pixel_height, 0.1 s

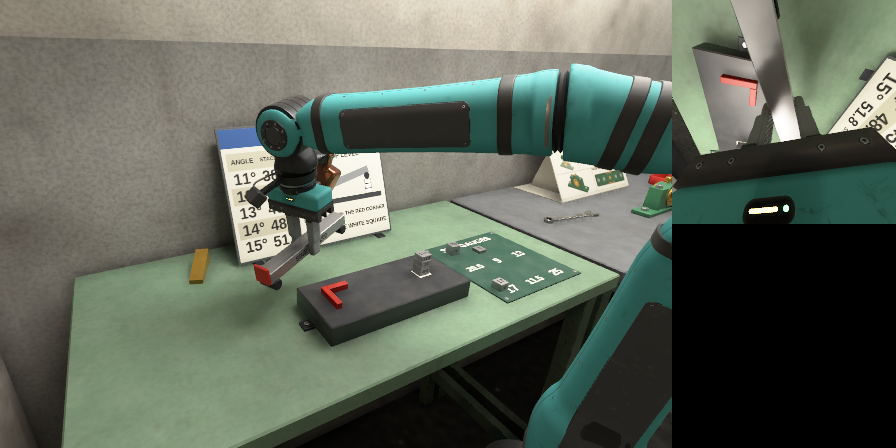R -51 327 661, 9 99 13, -83 0 56, 30. Camera 447, 1 39 92, 100 -2 0

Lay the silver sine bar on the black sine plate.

R338240129502521498470
